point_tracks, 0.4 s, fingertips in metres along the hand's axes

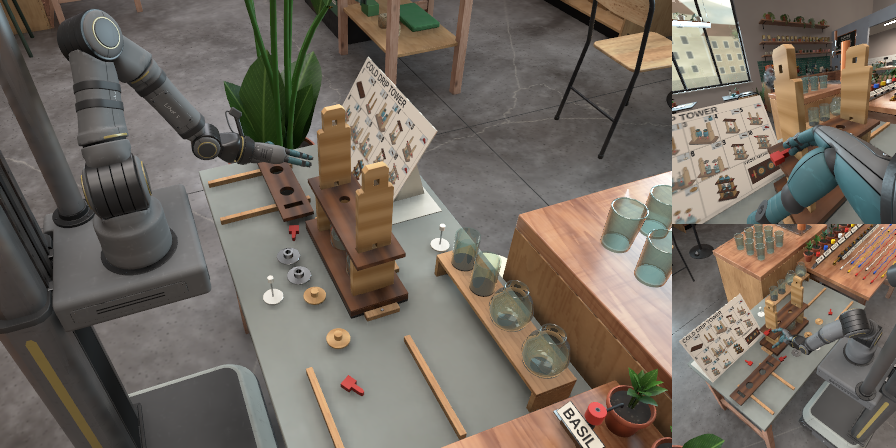R -105 -165 1363, 46 -3 89, 85 30 -43, 81, tips 13 -9 103, 18 87 105, 3 87 105. Base. Camera 1011, -3 -74 -67
0: (262.6, 149.6, 1.256)
1: (274.3, 149.0, 1.385)
2: (308.7, 159.4, 1.342)
3 thumb: (0.013, -0.009, 0.103)
4 index: (0.018, 0.087, 0.105)
5 middle: (0.003, 0.087, 0.105)
base: (0.000, 0.000, 0.000)

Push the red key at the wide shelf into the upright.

0: (255.7, 159.2, 1.265)
1: (283.5, 153.8, 1.382)
2: (309.2, 170.3, 1.320)
